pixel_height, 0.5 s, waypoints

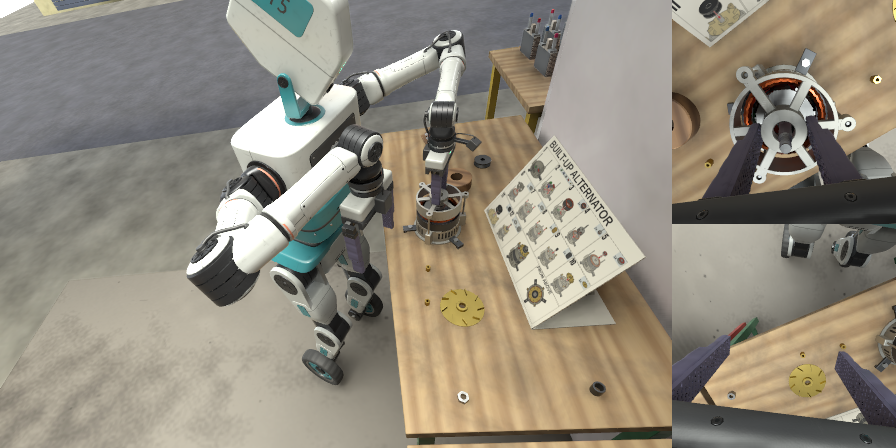R -15 610 525, 0 100 0, 53 0 85, 128. L 185 742 805, 0 100 0, -45 0 -89, 53. Base. Camera 887, -12 71 70, 99 16 0

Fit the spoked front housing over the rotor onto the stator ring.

R373243277 L438199119500500500490 B500500500
